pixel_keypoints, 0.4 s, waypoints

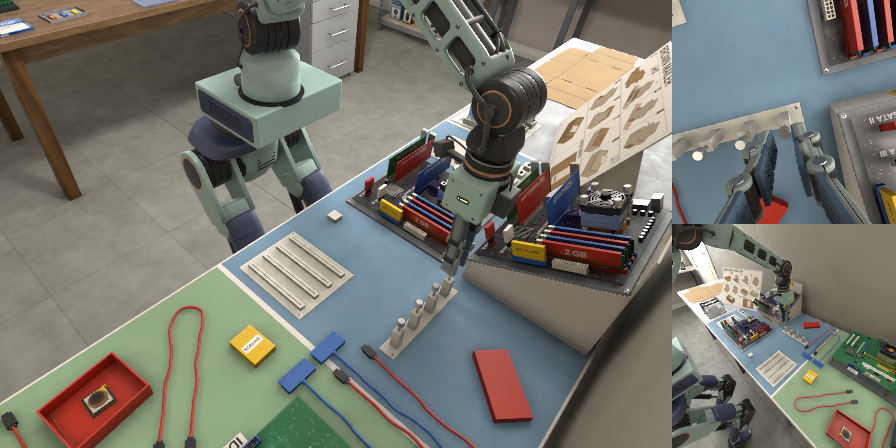R 195 56 733, -4 73 68, 68 -48 56, 19. Base. Camera 630, 5 -73 -69

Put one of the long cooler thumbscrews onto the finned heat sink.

R634478519610568517621550517 B500500500
